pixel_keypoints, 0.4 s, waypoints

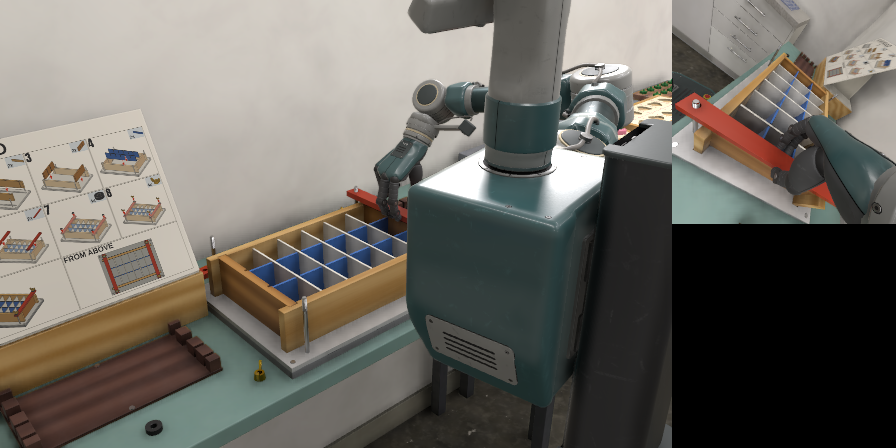R 129 -27 1354, 4 90 43, -77 30 -56, 24, tips 15 26 124, 24 65 125, 6 65 125, -10 43 56, -22 42 51. Base. Camera 660, -3 -90 -43

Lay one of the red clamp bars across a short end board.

R564397502570479499559486505t500502499i500498499m500498499r500500500l500500500 B500500500
